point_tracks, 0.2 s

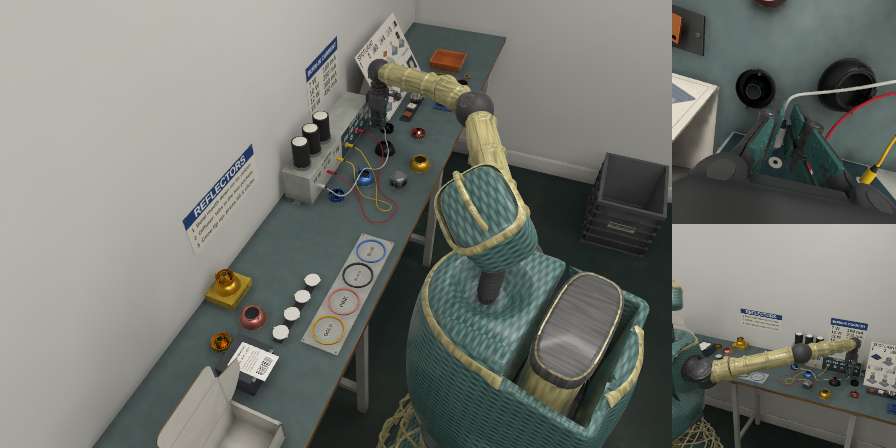R 170 -405 2109, 5 69 72, -41 67 -61, 11. Base. Camera 1322, -5 -69 -72
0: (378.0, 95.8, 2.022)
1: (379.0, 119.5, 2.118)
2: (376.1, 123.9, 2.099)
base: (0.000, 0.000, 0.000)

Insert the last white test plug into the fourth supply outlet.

0: (377.6, 96.6, 2.024)
1: (378.1, 121.0, 2.117)
2: (376.3, 123.8, 2.105)
